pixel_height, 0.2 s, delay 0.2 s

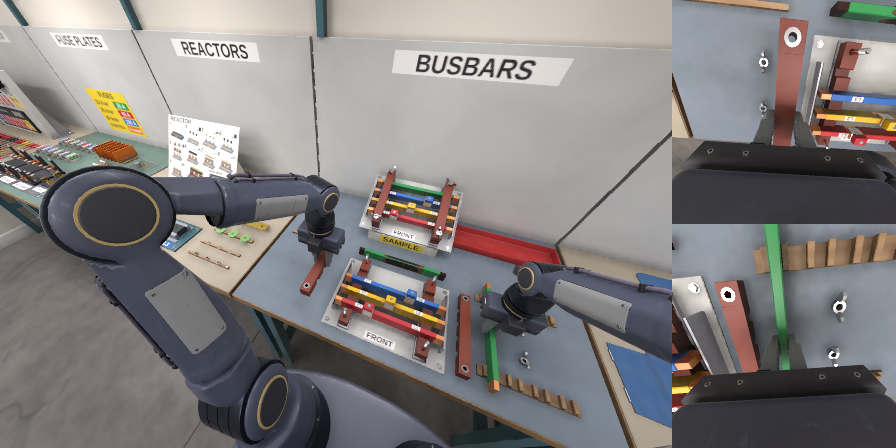R 396 591 229, 0 100 0, 92 0 -39, 12. L -37 506 385, 0 100 0, 92 0 -39, 26. Base. Camera 617, 0 69 72, 100 0 0

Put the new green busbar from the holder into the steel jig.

R497323061500500500488 L322258111500500500474 B500500500
